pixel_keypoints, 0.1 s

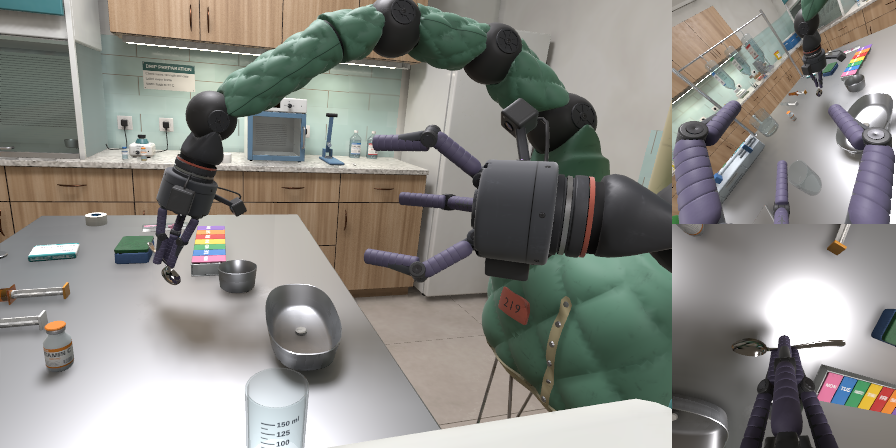R -282 56 691, -37 91 20, -87 -41 26, 11. L 42 -23 395, -90 -11 43, 44 -7 89, 102. Camera 343, 6 -96 -27

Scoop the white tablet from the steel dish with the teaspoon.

R372453476354558482340548472 L679480500563460500518464500
